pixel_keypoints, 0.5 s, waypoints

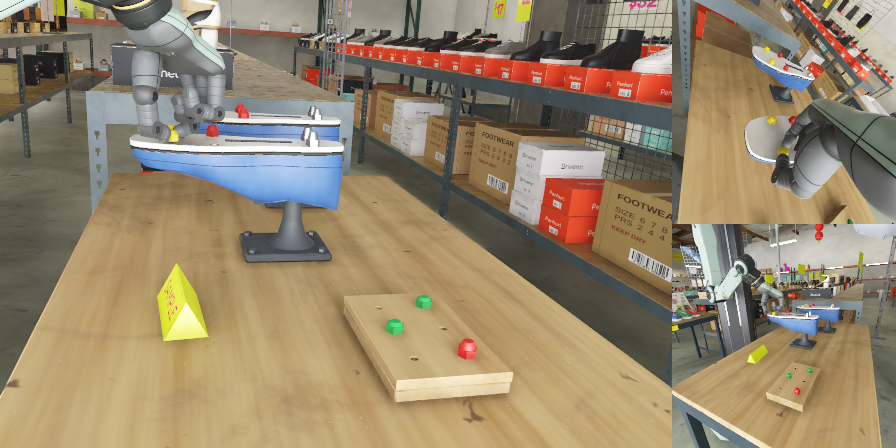R -204 -104 779, -7 96 28, 47 -22 85, 4, tips 22 39 129, 24 70 131, 8 53 89, -14 48 79. Base. Camera 297, 6 -96 -29

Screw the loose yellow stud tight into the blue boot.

R337229496330376505345376488t501509495i502490494m500500495r500500495 B500500500
